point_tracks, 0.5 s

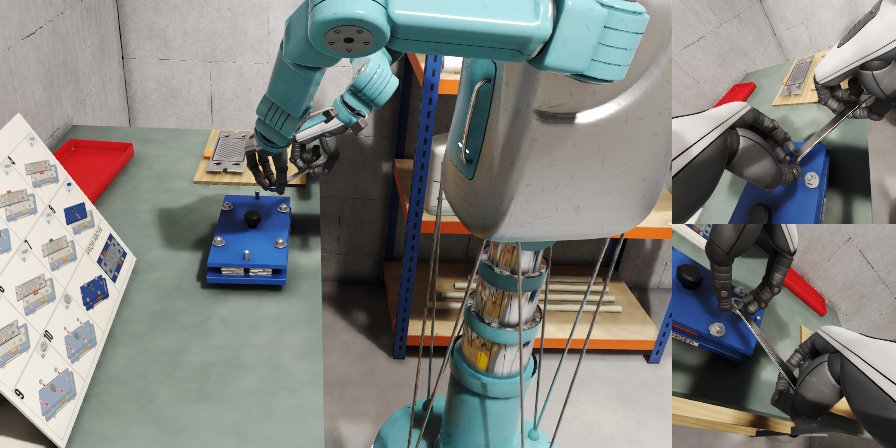R -45 -92 1298, -5 87 48, -95 -19 25, 0, tips 17 40 106, 20 50 107, 7 45 63. L -113 -72 1208, 13 77 63, 68 39 -62, 16, tips 15 -30 125, 23 -62 125, 7 -61 125. Base. Camera 635, 5 -87 -49
0: (313.4, 116.3, 1.241)
1: (316.4, 176.2, 1.296)
2: (306.7, 174.4, 1.301)
3: (0.017, 0.040, 0.106)
4: (0.020, 0.050, 0.107)
5: (0.007, 0.045, 0.063)
10: (259.1, 125.6, 1.133)
11: (278.8, 186.4, 1.197)
12: (266.2, 179.4, 1.219)
13: (0.015, -0.030, 0.125)
14: (0.023, -0.062, 0.125)
15: (0.007, -0.061, 0.125)
base: (0.000, 0.000, 0.000)

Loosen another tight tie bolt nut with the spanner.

0: (335.5, 129.3, 1.216)
1: (336.9, 190.3, 1.269)
2: (328.4, 187.1, 1.279)
3: (0.019, 0.047, 0.102)
4: (0.021, 0.044, 0.103)
10: (262.7, 133.3, 1.139)
11: (283.8, 195.1, 1.196)
12: (277.0, 187.1, 1.222)
13: (0.015, -0.032, 0.124)
14: (0.024, -0.061, 0.125)
15: (0.007, -0.059, 0.125)
